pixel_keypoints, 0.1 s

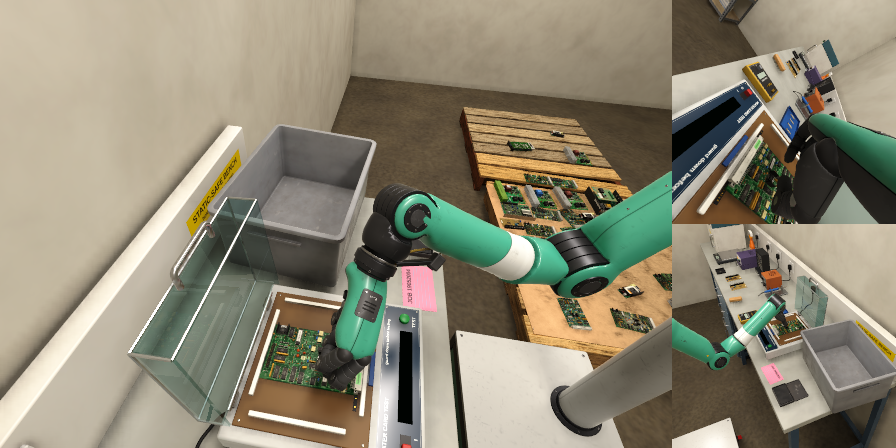R -11 212 553, -46 58 67, -17 69 -71, 12, tips 24 35 133, 26 81 135, 8 54 93. Camera 652, 4 -71 -70

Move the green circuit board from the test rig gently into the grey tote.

R528650511492678506490701513t500499500i500500499m500499500
